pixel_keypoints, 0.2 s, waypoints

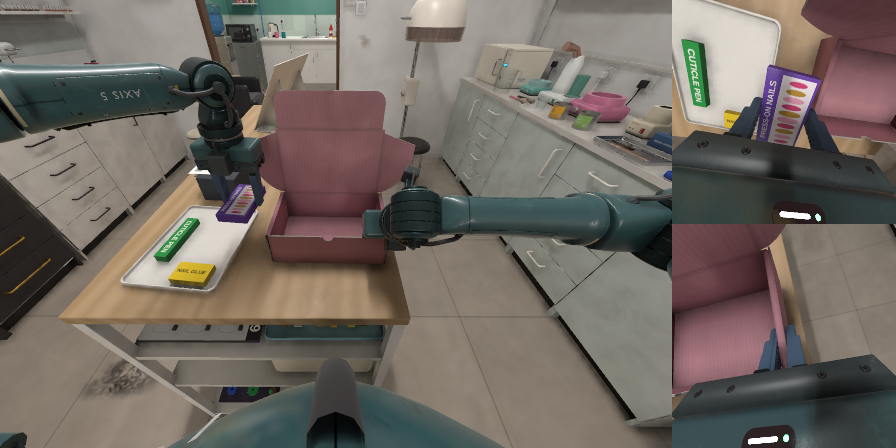R 105 15 523, 1 13 99, 100 2 -1, 9. L -193 -54 496, -1 75 66, 99 7 -7, 59. Base. Head 0 41. Camera 1252, 0 -75 -66

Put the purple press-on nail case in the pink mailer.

R560498505542509504551510504 L417373493448459496413457493 B500500500 E499500
